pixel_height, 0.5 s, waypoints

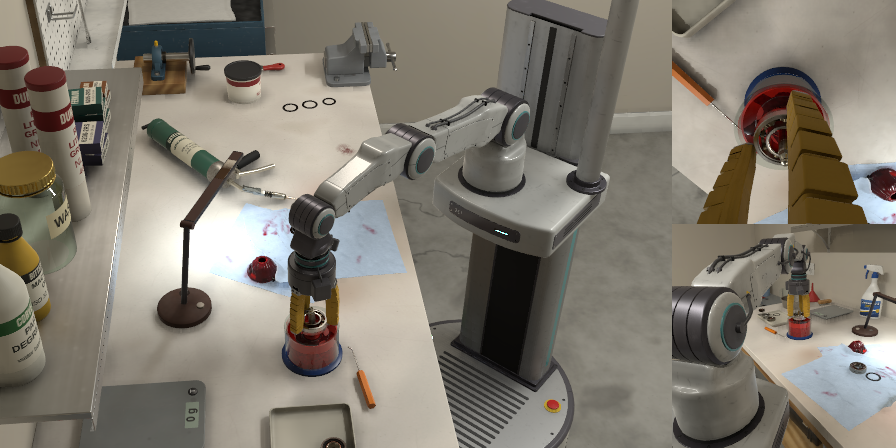R -38 1230 1268, -1 100 -1, -98 -1 19, 58. Camera 1326, 0 62 79, 100 -1 0

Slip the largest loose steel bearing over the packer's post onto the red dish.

R311323082500500500515
